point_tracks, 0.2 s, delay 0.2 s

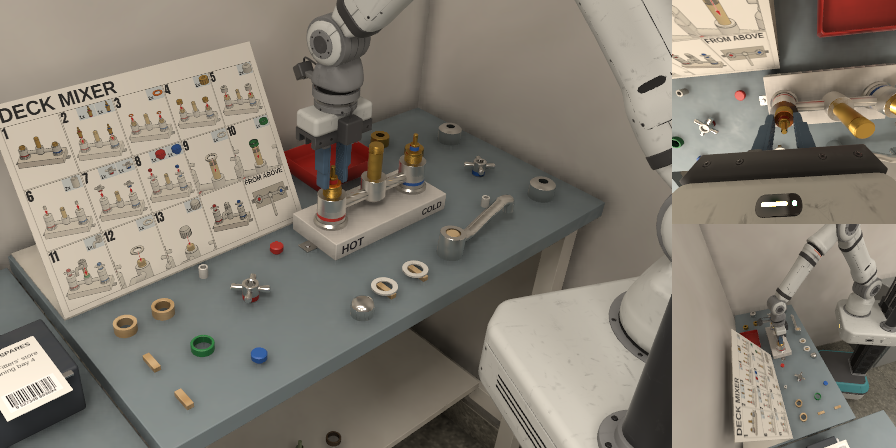R -6 -73 1186, -4 83 56, 76 -34 55, 26. Camera 725, 4 -82 -57
0: (334.4, 104.8, 1.119)
1: (319.8, 180.1, 1.173)
2: (342.5, 171.2, 1.199)

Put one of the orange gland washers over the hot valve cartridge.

0: (334.3, 106.8, 1.121)
1: (317.1, 182.8, 1.173)
2: (344.7, 171.9, 1.204)
